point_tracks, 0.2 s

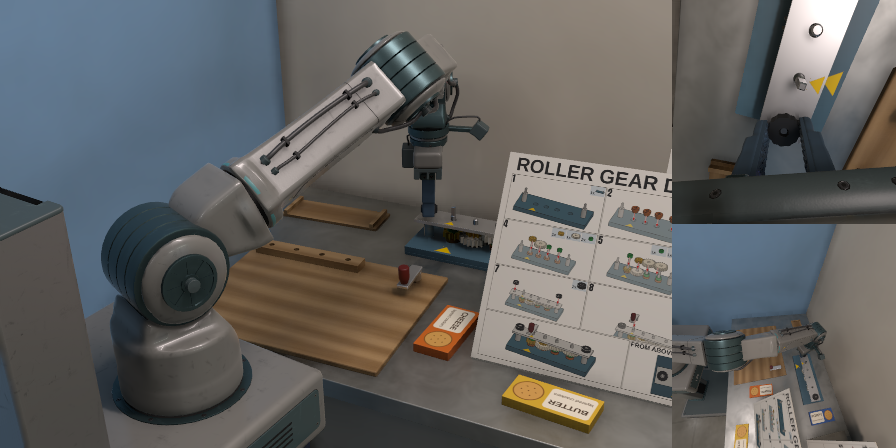R 163 -32 1601, 5 90 44, -12 44 -89, 28. Base. Camera 765, -5 -90 -44
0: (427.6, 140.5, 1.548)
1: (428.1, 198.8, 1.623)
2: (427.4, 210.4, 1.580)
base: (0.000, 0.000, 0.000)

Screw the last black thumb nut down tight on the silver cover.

0: (427.9, 140.8, 1.547)
1: (433.3, 201.0, 1.613)
2: (422.5, 208.8, 1.587)
base: (0.000, 0.000, -0.001)
